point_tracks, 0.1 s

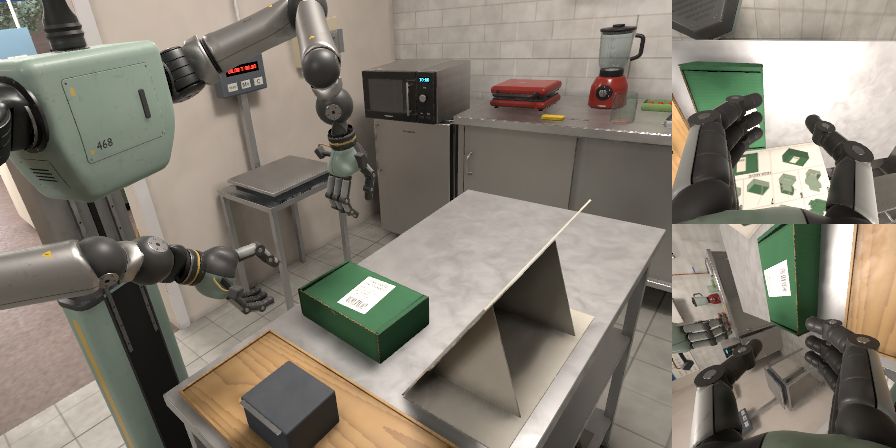R -135 106 864, 68 21 70, -34 94 4, 50, tips 0 -35 145, 23 33 147, 0 33 147, -23 33 147. L 51 -52 1044, 23 81 54, 71 -52 47, 50, tips 0 35 145, 23 -33 147, 0 -33 147, -23 -33 146. Base. Camera 1516, -11 -89 -44
0: (210.1, 269.7, 0.779)
1: (270.7, 261.3, 0.862)
2: (258.7, 295.3, 0.865)
3: (0.000, -0.035, 0.145)
4: (0.023, 0.033, 0.147)
5: (0.000, 0.033, 0.147)
6: (-0.023, 0.033, 0.147)
10: (345.5, 154.5, 0.979)
11: (367.1, 193.3, 1.061)
12: (346.2, 208.2, 1.028)
13: (0.000, 0.035, 0.145)
14: (0.023, -0.033, 0.147)
15: (0.000, -0.033, 0.147)
16: (-0.023, -0.033, 0.146)
base: (0.000, 0.000, 0.000)

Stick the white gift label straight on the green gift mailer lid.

done
